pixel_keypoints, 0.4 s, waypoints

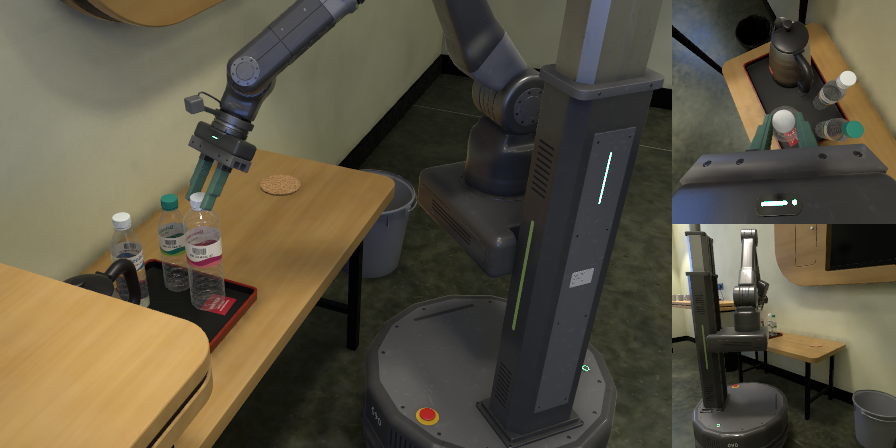R -230 -43 1268, -41 91 10, -72 -38 58, 30. Camera 1408, 2 -85 -53

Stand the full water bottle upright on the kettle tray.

R372399493349500499341493485
